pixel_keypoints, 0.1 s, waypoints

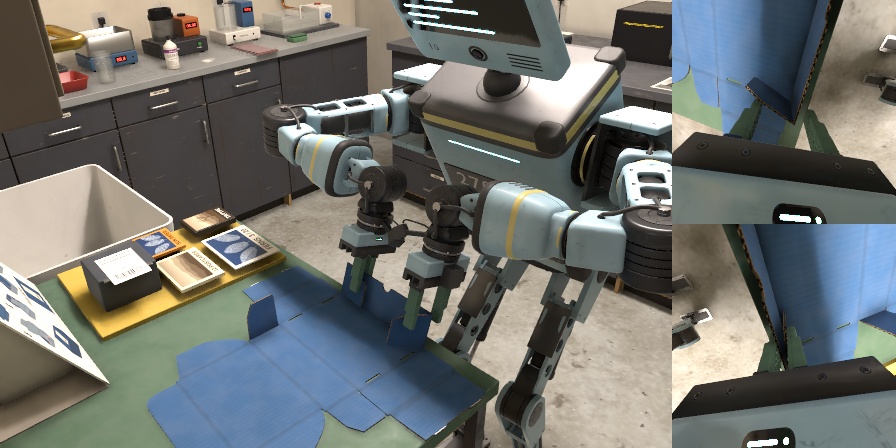R 46 120 1167, -20 93 30, -76 4 -65, 10. L 153 164 1032, -19 93 30, 76 -5 65, 59. Base. Camera 1562, -5 -87 -48

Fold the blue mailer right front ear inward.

R534504504526589500518590505 L605535433602620454576645438 B500500500
